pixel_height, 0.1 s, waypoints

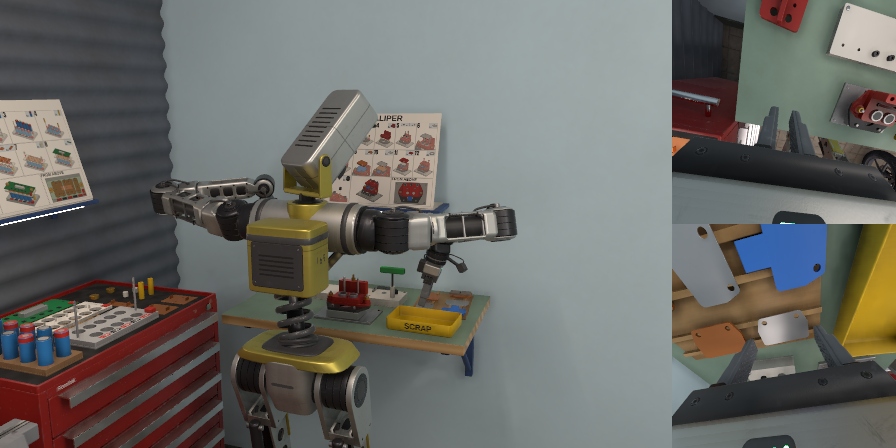R 261 611 1882, -25 97 7, -29 0 -96, 80. L -207 469 1930, 5 99 13, 93 0 -37, 17. Base. Camera 651, 0 20 98, 100 1 0

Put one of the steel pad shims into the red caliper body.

R422302024500500500500 L270250181 B500500500
